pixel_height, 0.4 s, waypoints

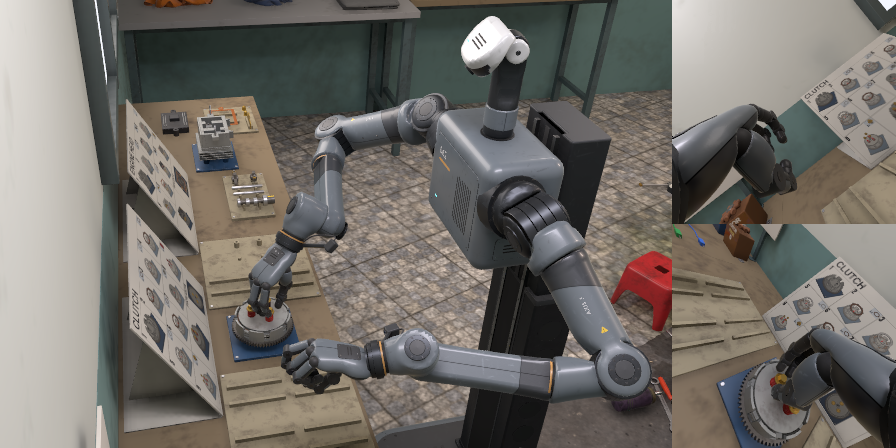R -100 1059 1259, -3 100 -3, -70 -4 -71, 20, tips 17 29 123, 25 65 125, 6 66 125, -13 41 62. L -35 956 937, -66 75 -4, 75 66 5, 13, tips 17 -26 108, 26 -67 110, 6 -44 75, -13 -40 67. Base. Camera 1154, 2 55 83, 100 -4 0

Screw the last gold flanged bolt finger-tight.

R271305096498416499501t500500500i500500500r500500504 L295380198500501499499t500500500i500500500m500500500r500500499 B500500500
